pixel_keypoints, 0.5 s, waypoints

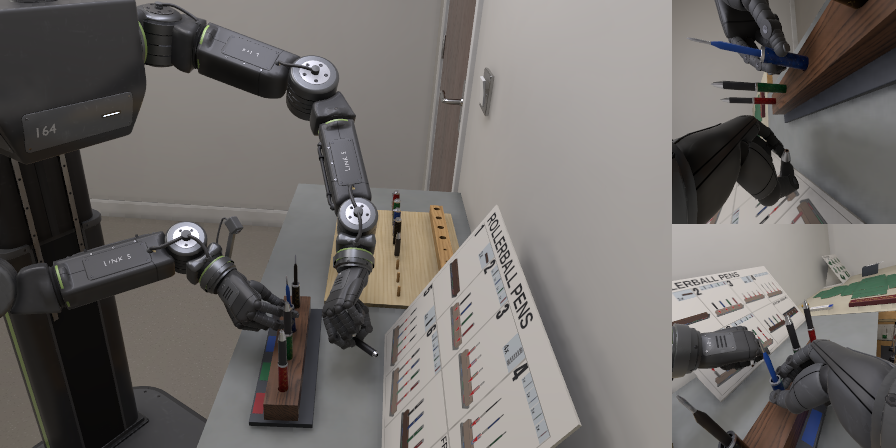R -77 146 890, 82 41 40, 19 46 -87, 7, tips 13 28 105, 21 46 106, 6 49 105, -8 36 47, -18 35 43. L 35 189 857, 42 90 -6, 70 -28 65, 2, tips 15 -28 90, 15 -48 92, 6 -38 52, -9 -36 47, -18 -35 43. Base. Camera 616, 2 -89 -46

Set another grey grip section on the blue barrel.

R384593500451628496452639503t499519493i497490496m499491496r500500500l500500500 L490531459509639489502646490t500489495i502510494m500500500r500500500l500500500 B500500500
